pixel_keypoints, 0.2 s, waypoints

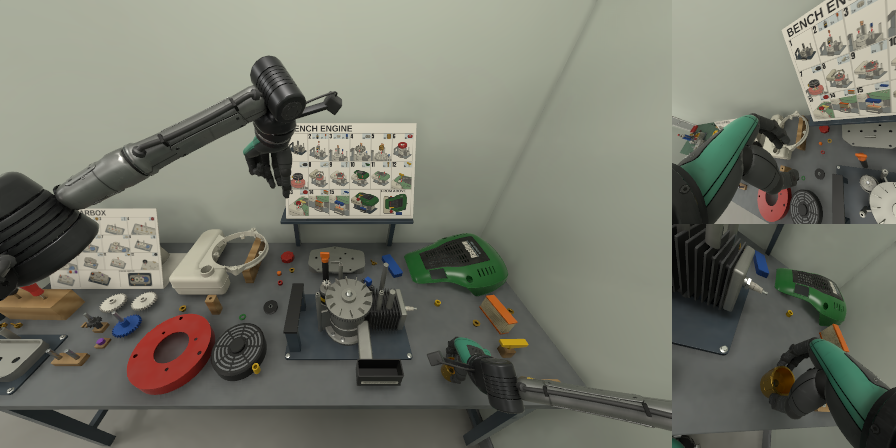R 306 372 583, 0 81 59, 34 -55 76, 38, tips 15 20 124, 24 72 125, 7 73 125, -10 42 56, -22 42 51. L -123 -83 498, 0 80 61, 56 50 -66, 41, tips 15 -19 124, 24 -75 125, 6 -75 125, -10 -40 66, -22 -39 59. Base. Head 0 35. Camera 700, 0 -80 -59

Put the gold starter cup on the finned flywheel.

R636662447620713462618687446t501526493i497487497m500486496r500500500l501499501 L434358499450452495438434504t500500500i500500500m500500500r500500500l500500500 B500500500 E500500
